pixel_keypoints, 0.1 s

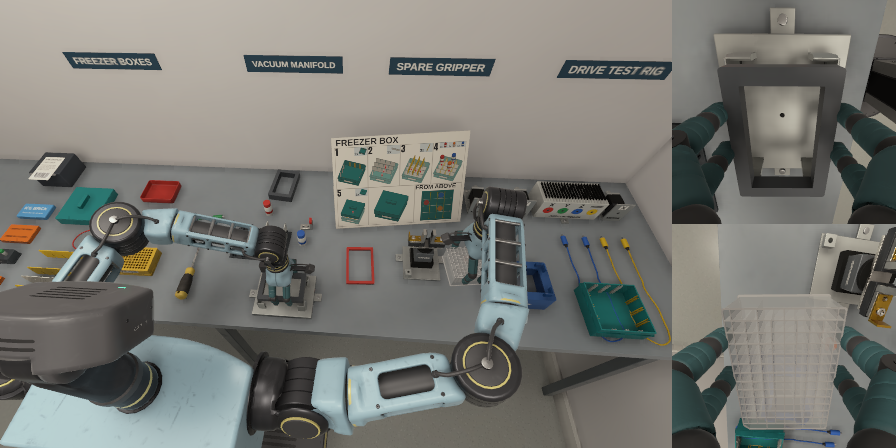R 321 93 824, 2 58 82, -6 -81 58, 78, tips 19 -47 131, 19 47 131, -19 47 131, -19 -47 131. L -141 175 947, 3 58 82, -8 81 -57, 80, tips 19 46 131, 19 -50 131, -19 -49 131, -19 47 131. Base. Camera 943, -3 -58 -82

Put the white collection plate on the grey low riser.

R646515500635579505625534495t500512500i500480500m500480500r500519500 L443562505447613510452572500t500487500i500524500m500523500r500479499
